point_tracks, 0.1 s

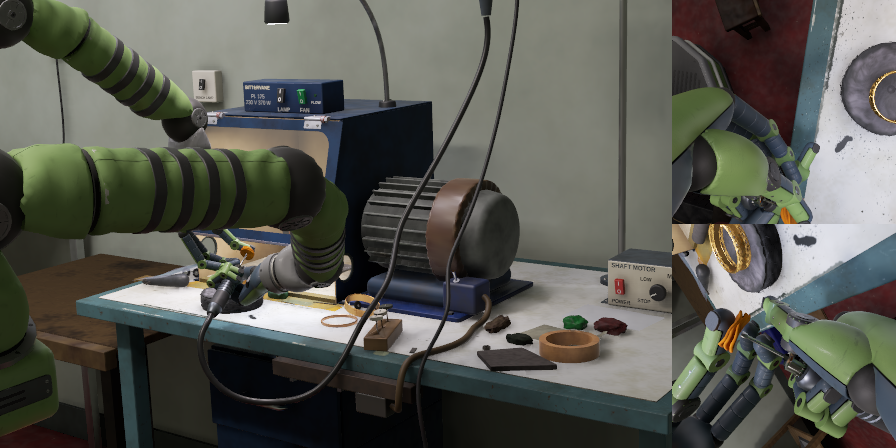R -240 70 1900, -94 -28 21, -8 76 65, 0, tips 73 112 91, 22 34 57, 5 35 55. L -168 52 1941, 72 68 15, 69 -72 -6, 18, tips 18 -23 147, 23 -56 144, 6 -56 144. Camera 565, -4 -98 -20
0: (258.9, 284.8, 1.874)
1: (193.8, 259.8, 1.893)
2: (193.8, 268.5, 1.906)
3: (0.073, 0.112, 0.091)
4: (0.022, 0.034, 0.057)
5: (0.005, 0.035, 0.055)
10: (186.9, 206.0, 1.923)
11: (245.6, 245.3, 1.940)
12: (230.7, 260.9, 1.942)
13: (0.018, -0.023, 0.147)
14: (0.023, -0.056, 0.144)
15: (0.006, -0.056, 0.144)

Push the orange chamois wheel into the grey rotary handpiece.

0: (260.5, 279.4, 1.879)
1: (194.5, 256.1, 1.896)
2: (194.6, 264.7, 1.909)
4: (0.022, 0.042, 0.056)
5: (0.005, 0.037, 0.053)
10: (186.5, 210.1, 1.918)
11: (241.6, 253.5, 1.934)
12: (233.2, 262.1, 1.935)
13: (0.007, -0.034, 0.145)
